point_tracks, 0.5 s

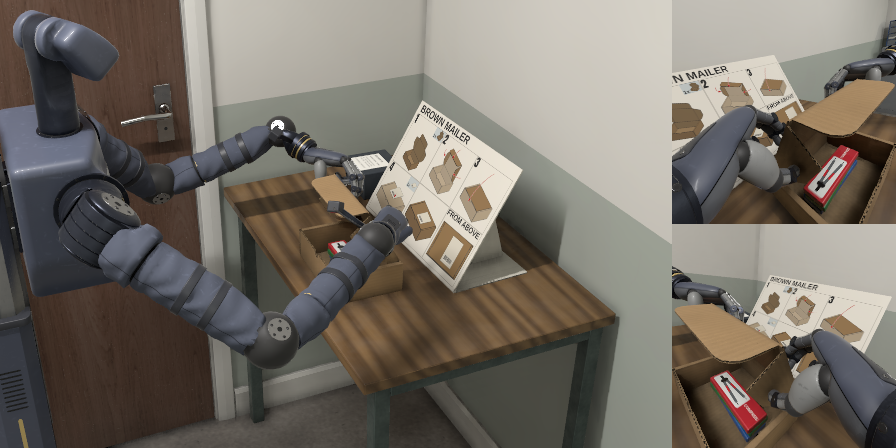R 83 24 1981, -20 37 91, 60 -69 41, 37, tips 15 21 124, 24 74 125, 6 72 125, -10 40 66, -21 39 59. L 15 -60 2130, 27 95 -13, -91 30 27, 37, tips 15 -21 124, 24 -74 125, 6 -73 125, -10 -40 66, -21 -40 59. Base. Camera 1140, 0 -87 -49
0: (389.1, 212.8, 1.872)
1: (366.7, 244.1, 1.970)
2: (382.7, 225.0, 1.993)
3: (0.015, 0.021, 0.124)
4: (0.024, 0.074, 0.125)
5: (0.006, 0.072, 0.125)
6: (-0.010, 0.040, 0.066)
7: (-0.021, 0.039, 0.059)
10: (327.3, 145.7, 2.146)
11: (330.3, 200.0, 2.138)
12: (353.5, 192.2, 2.123)
13: (0.015, -0.021, 0.124)
14: (0.024, -0.074, 0.125)
15: (0.006, -0.073, 0.125)
16: (-0.010, -0.040, 0.066)
17: (-0.021, -0.040, 0.059)
base: (0.000, 0.000, 0.000)

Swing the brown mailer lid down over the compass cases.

0: (370.7, 228.3, 1.872)
1: (360.9, 256.1, 1.979)
2: (373.2, 234.8, 1.993)
3: (0.016, 0.023, 0.124)
4: (0.023, 0.070, 0.125)
5: (0.006, 0.072, 0.126)
10: (310.8, 159.2, 2.146)
11: (324.9, 211.7, 2.147)
12: (344.4, 200.8, 2.125)
13: (0.016, -0.022, 0.124)
14: (0.023, -0.071, 0.125)
16: (-0.010, -0.040, 0.065)
17: (-0.022, -0.040, 0.059)
